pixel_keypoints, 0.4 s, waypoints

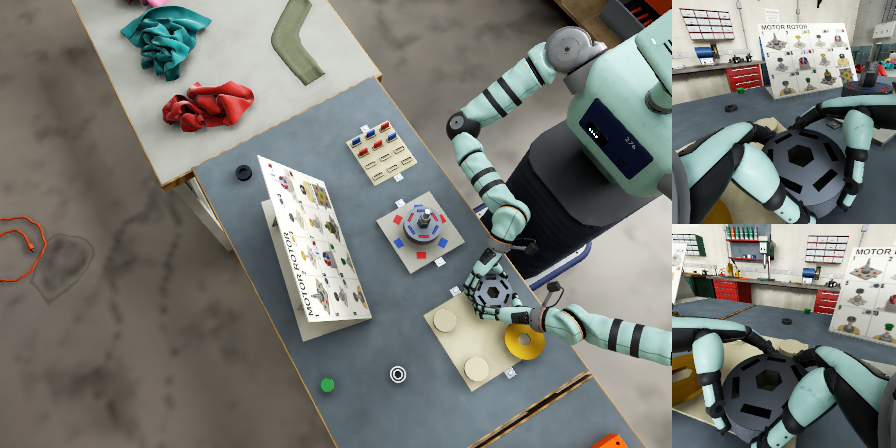R 399 170 1245, 29 81 51, -91 40 -10, 81, tips 9 -12 102, 16 91 102, 3 89 105. L 410 195 1235, -18 -31 93, 94 -33 7, 81, tips 9 11 102, 16 -92 102, 2 -89 105. Base. Camera 1279, -4 -34 -94

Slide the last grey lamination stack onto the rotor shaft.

R636510461658555464626577464t508524504i501482504m501485501 L672611461664570465629589465t506473503i501520504m501512501 B500500500
